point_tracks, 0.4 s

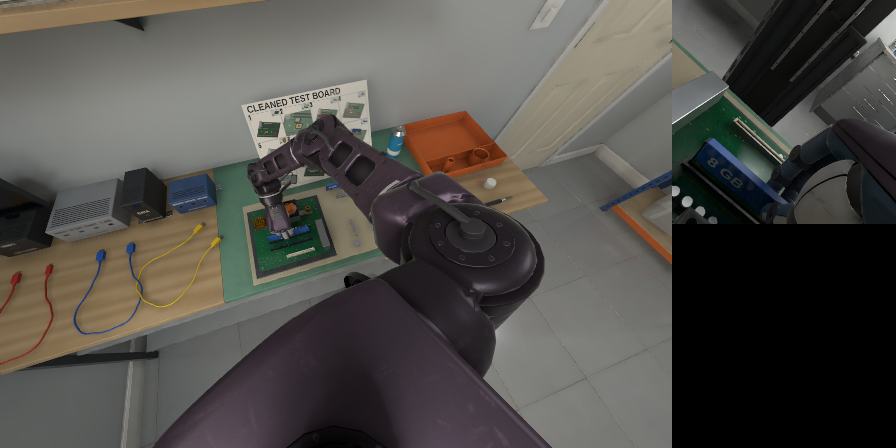R -151 26 710, 2 51 86, 32 81 -48, 2, tips 13 32 104, 20 47 105, 5 47 105, -8 35 48, -18 34 44. Base. Head -42 62. Camera 702, 0 -47 -88
0: (278.5, 210.1, 0.606)
1: (286.7, 228.3, 0.715)
2: (288.2, 234.0, 0.705)
3: (0.013, 0.032, 0.104)
4: (0.020, 0.047, 0.105)
5: (0.005, 0.047, 0.105)
6: (-0.008, 0.035, 0.048)
7: (-0.018, 0.034, 0.044)
base: (0.000, 0.000, 0.000)
head: (-0.732, 1.077)

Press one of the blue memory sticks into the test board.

0: (279.2, 211.3, 0.612)
1: (287.3, 229.3, 0.720)
2: (288.7, 234.6, 0.711)
3: (0.014, 0.047, 0.098)
4: (0.018, 0.040, 0.102)
5: (0.004, 0.039, 0.102)
6: (-0.008, 0.034, 0.048)
